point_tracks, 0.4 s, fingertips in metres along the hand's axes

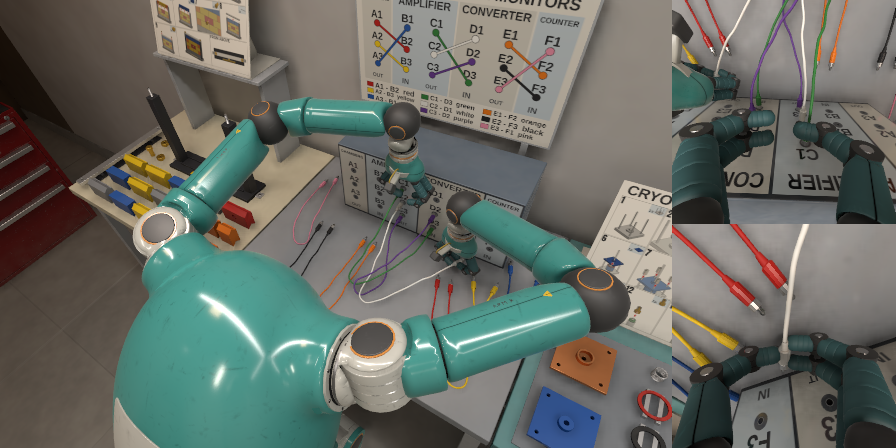R 303 103 1014, 17 58 80, -58 -60 56, 4, tips 0 -11 128, 12 10 130, -12 10 130. L 167 -61 962, 17 58 79, -82 -36 44, 18, tips 0 18 130, 12 -17 131, -12 -17 131. Base. Camera 868, -10 -67 -74
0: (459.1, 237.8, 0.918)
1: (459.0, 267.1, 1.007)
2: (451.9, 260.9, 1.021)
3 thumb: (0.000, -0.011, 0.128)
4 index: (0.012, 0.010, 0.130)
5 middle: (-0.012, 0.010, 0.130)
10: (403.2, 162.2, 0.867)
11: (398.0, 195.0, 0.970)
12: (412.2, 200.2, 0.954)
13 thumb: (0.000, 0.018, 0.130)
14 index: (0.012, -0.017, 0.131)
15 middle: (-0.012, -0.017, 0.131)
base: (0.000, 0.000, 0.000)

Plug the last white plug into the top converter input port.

0: (459.9, 234.1, 0.908)
1: (459.1, 263.6, 0.998)
2: (453.2, 258.4, 1.009)
3 thumb: (0.000, 0.001, 0.121)
4 index: (0.012, 0.001, 0.125)
5 middle: (-0.012, 0.000, 0.125)
10: (403.2, 162.1, 0.867)
11: (398.0, 194.9, 0.970)
12: (412.1, 200.1, 0.954)
14 index: (0.012, -0.017, 0.130)
